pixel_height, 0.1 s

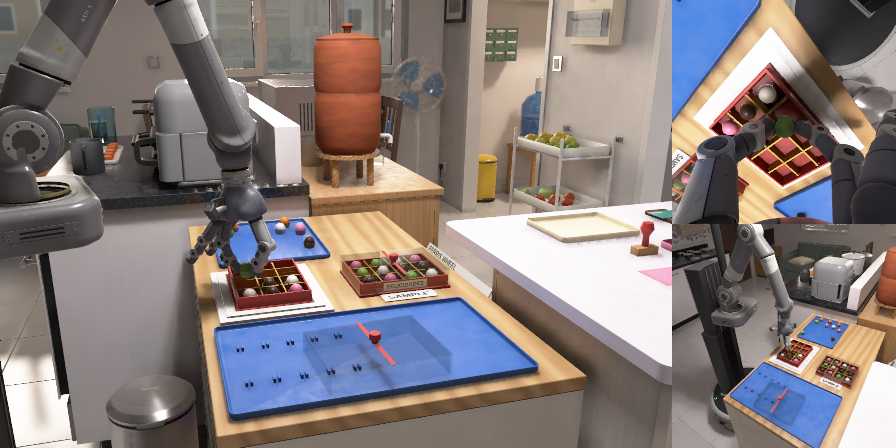R -193 457 1232, 6 100 -3, -86 7 50, 27, tips 0 -25 176, 30 125 157, 0 25 178, -30 125 157. Base. Camera 535, 0 29 96, 100 1 0

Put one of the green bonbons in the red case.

R246270066500500500485t500504499i500500499m500495499r500500499
